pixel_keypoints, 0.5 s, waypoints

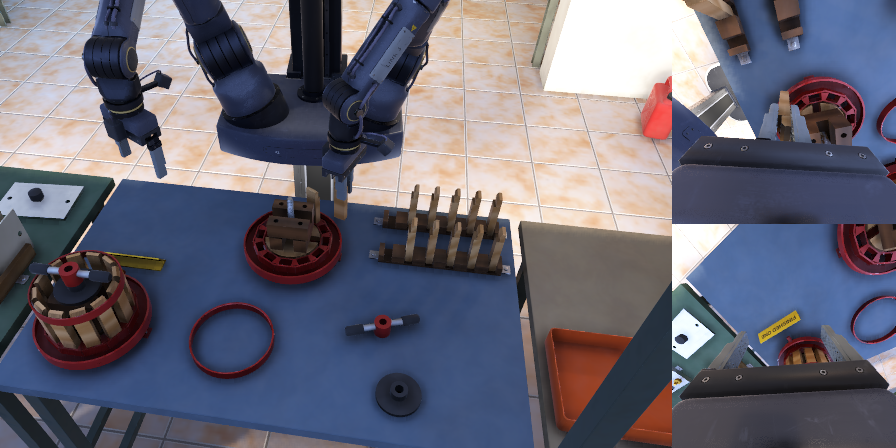R -388 -127 1098, -1 71 71, 80 43 -42, 100. L 18 -72 1181, 0 71 71, -47 62 -62, 15. Base. Camera 931, 0 -71 -70

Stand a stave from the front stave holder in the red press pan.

R292328500 L487390485484460492492456479 B500500500
